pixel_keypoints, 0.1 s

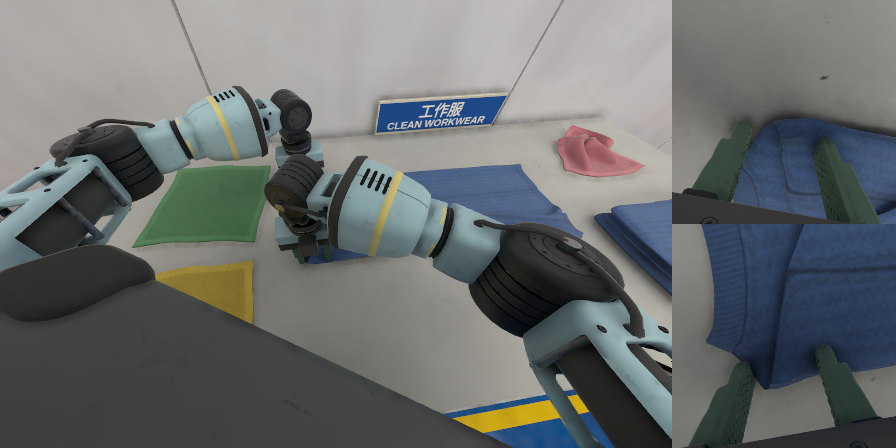R -48 70 503, 5 61 79, 99 -14 4, 47. L -82 -106 639, 6 61 79, 99 -15 4, 48. Base. Head 22 52. Camera 1255, 0 -61 -79

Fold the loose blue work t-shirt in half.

R469498508 L462388504 B500500500
